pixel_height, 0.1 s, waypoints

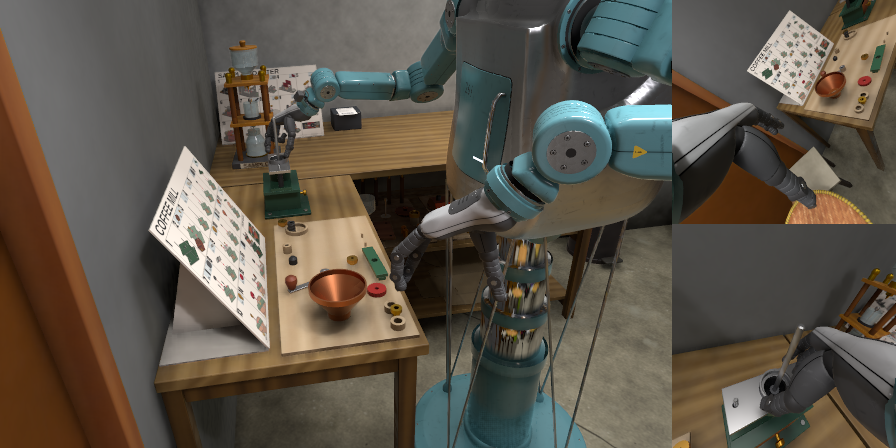R -185 419 1285, -29 90 -33, -75 0 66, 40, tips 15 9 125, 15 84 126, 6 43 74. L 123 347 498, 0 100 0, 93 0 -36, 96, tips 15 12 123, 21 -106 124, 4 -106 125. Base. Camera 588, -2 46 89, 100 5 0

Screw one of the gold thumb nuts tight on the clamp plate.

R275135210500500500496t500504500i500496500m500500500 L449283241500499500500 B500500500
